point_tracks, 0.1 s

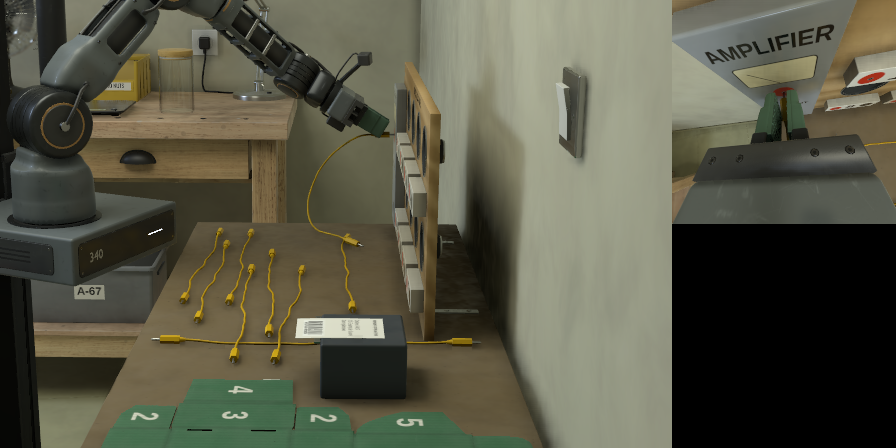R 85 -191 2182, 85 51 12, -1 25 -97, 11. Base. Camera 568, 1 -97 -25
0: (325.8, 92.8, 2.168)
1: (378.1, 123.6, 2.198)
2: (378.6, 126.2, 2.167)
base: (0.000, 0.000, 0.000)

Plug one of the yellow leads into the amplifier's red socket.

0: (328.9, 92.6, 2.168)
1: (381.5, 123.7, 2.192)
2: (381.8, 125.4, 2.172)
